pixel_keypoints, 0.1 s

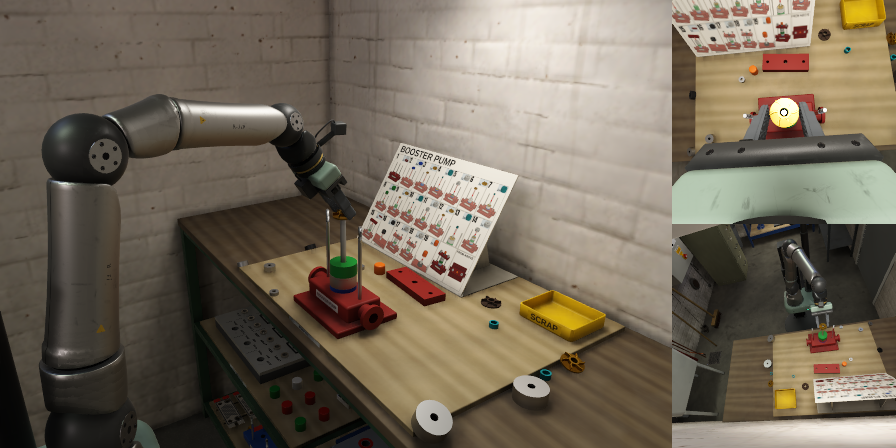R 13 -30 1076, 49 66 57, 53 29 -79, 42. Base. Camera 597, -1 -94 -35

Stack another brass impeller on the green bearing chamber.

R475425505498481503513494508
